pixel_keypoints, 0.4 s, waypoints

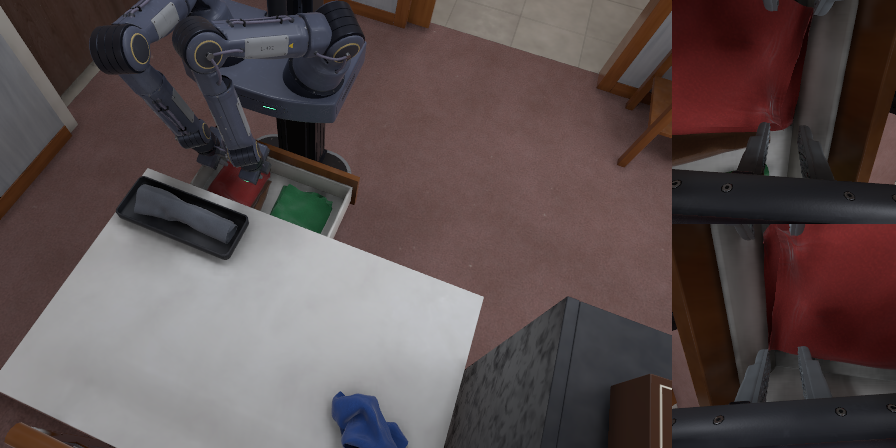R -338 -205 1475, 17 14 98, -36 93 -7, 28. L -229 -164 1460, 4 9 99, 36 -93 7, 28. Base. Camera 1940, 5 -47 -88

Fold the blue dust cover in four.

R370370469389382472382404469 L413393468424402471418423468 B500500500
